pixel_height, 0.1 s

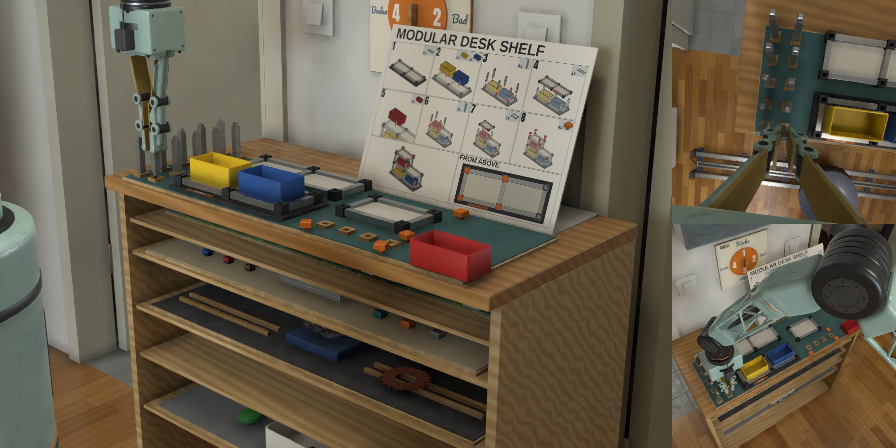R -338 469 1902, 0 100 0, 73 0 -69, 10. Camera 558, 0 32 95, 100 1 0

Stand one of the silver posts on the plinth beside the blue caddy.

R159126114500500500490
